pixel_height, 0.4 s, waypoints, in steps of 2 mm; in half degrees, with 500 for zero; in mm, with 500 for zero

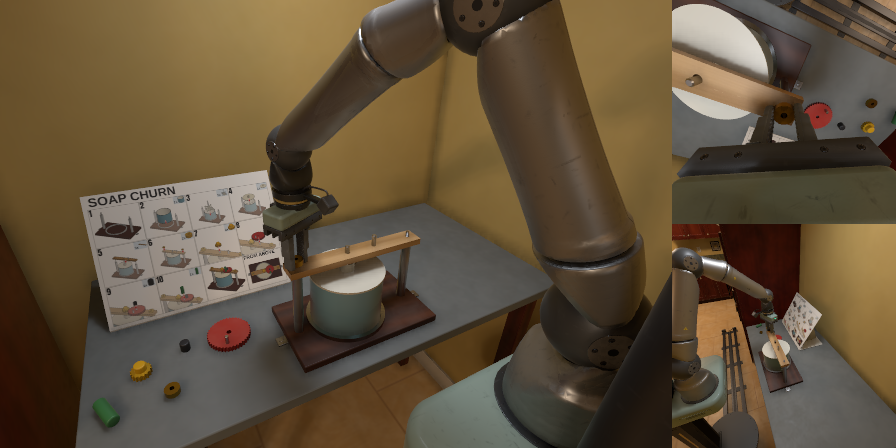R -72 401 599, 1 100 -1, -59 0 -81, 26. Camera 1401, 1 47 88, 100 -1 0

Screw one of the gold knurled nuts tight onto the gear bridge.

R295258500501501500512
